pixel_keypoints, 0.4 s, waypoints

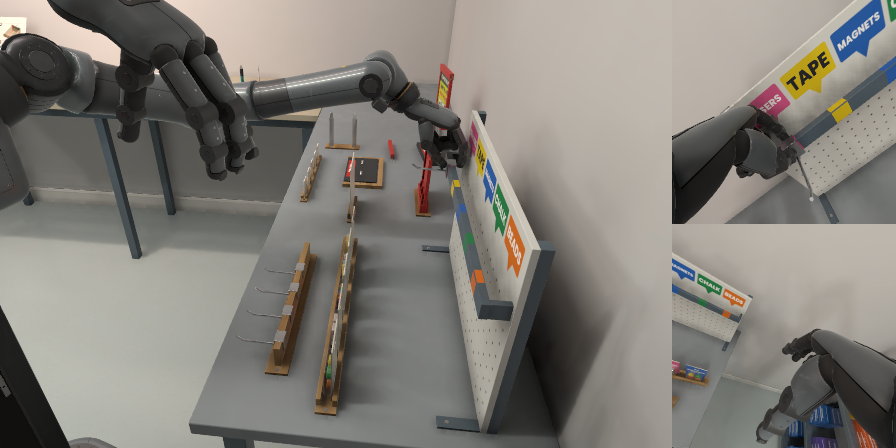R -134 -74 402, -1 85 53, 92 21 -32, 96, tips 17 -13 122, 29 106 123, 6 107 125, -18 107 121. L 219 -129 948, 20 86 47, -96 8 26, 0, tips 27 -47 120, 27 -80 125, 6 -35 77, -12 -33 68. Base. Camera 638, 1 -85 -53

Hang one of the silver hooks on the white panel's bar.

R319144500t500500500 L599320500599406501612404499t500508503i500495500m500499500r500499501 B500500500
